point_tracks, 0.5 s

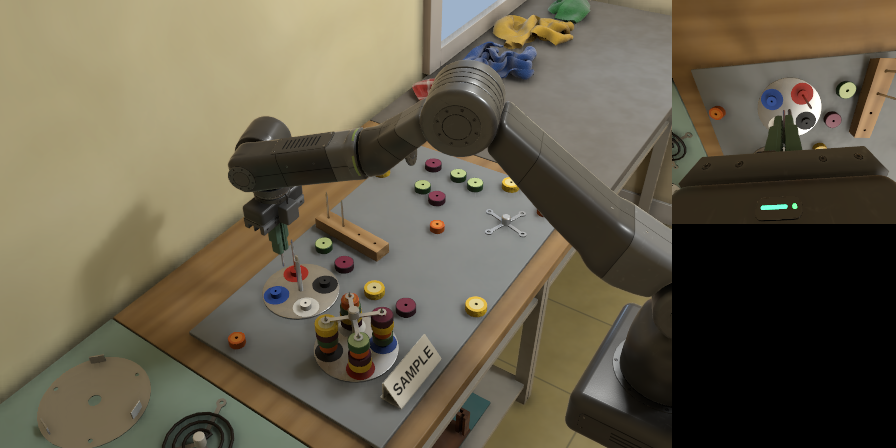R -104 39 1319, 6 77 64, 60 -54 59, 3. Base. Camera 983, -6 -77 -63
0: (271.3, 193.0, 1.242)
1: (275.1, 247.6, 1.312)
2: (283.2, 240.7, 1.326)
base: (0.000, 0.000, 0.000)

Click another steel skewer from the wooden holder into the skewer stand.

0: (262.1, 215.4, 1.252)
1: (266.6, 268.0, 1.323)
2: (273.6, 261.9, 1.334)
